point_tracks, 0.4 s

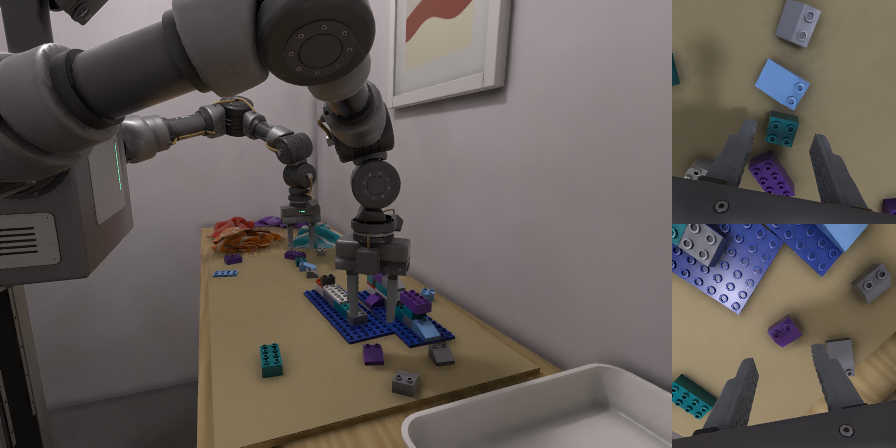R 59 142 595, 0 98 20, 95 6 -30, 50. L -103 64 1088, 1 98 20, -96 6 -28, 50. Base. Camera 361, -1 -98 -20
0: (372.2, 238.5, 0.570)
1: (350.4, 307.5, 0.605)
2: (392.4, 313.0, 0.584)
10: (299.3, 204.7, 1.064)
11: (288.6, 245.6, 1.078)
12: (311.8, 243.8, 1.097)
base: (0.000, 0.000, 0.000)

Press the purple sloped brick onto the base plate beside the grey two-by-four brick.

0: (373.4, 253.8, 0.577)
1: (351.1, 324.7, 0.599)
2: (393.2, 323.6, 0.602)
10: (298.3, 209.8, 1.080)
11: (287.8, 249.9, 1.095)
12: (310.7, 248.0, 1.114)
